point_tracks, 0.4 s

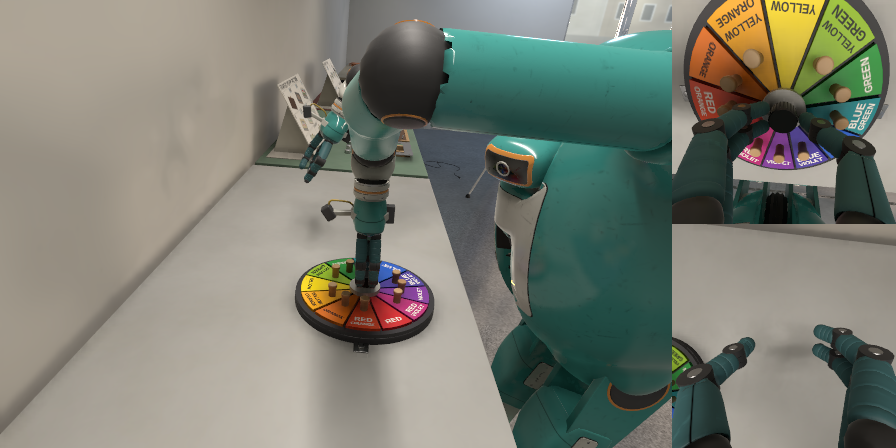R -64 -125 1029, -52 80 30, -10 -41 91, 63, tips 0 -41 145, 12 40 146, -12 40 146. L 54 89 798, -3 93 38, 6 -38 92, 31, tips 0 25 146, 12 -23 146, -12 -24 147. Base. Camera 460, 5 -91 -41
0: (334.2, 125.3, 0.993)
1: (308.3, 175.2, 0.992)
2: (306.9, 164.5, 1.067)
3: (0.000, -0.041, 0.145)
4: (0.012, 0.040, 0.146)
5: (-0.012, 0.040, 0.146)
10: (368.9, 210.2, 0.752)
11: (364.9, 265.6, 0.822)
12: (365.1, 279.2, 0.774)
13: (0.000, 0.025, 0.146)
14: (0.012, -0.023, 0.146)
15: (-0.012, -0.024, 0.147)
base: (0.000, 0.000, 0.000)

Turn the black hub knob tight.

0: (334.2, 125.4, 0.993)
1: (308.3, 175.3, 0.992)
2: (306.8, 164.6, 1.067)
10: (367.2, 211.4, 0.749)
11: (353.2, 268.4, 0.812)
12: (376.4, 277.5, 0.782)
13: (0.000, 0.024, 0.146)
15: (-0.012, -0.023, 0.147)
